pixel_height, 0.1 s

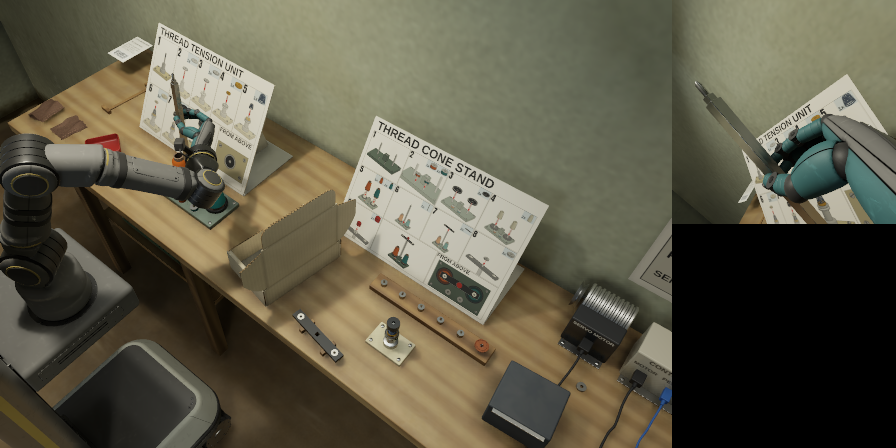R -340 834 981, -77 0 64, 64 0 77, 7, tips 14 29 104, 20 49 105, 6 48 105. Base. Camera 1108, 0 78 63, 100 0 0

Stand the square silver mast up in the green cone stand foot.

R183124252501500495493t502516494i499494497m499492496 B500500500
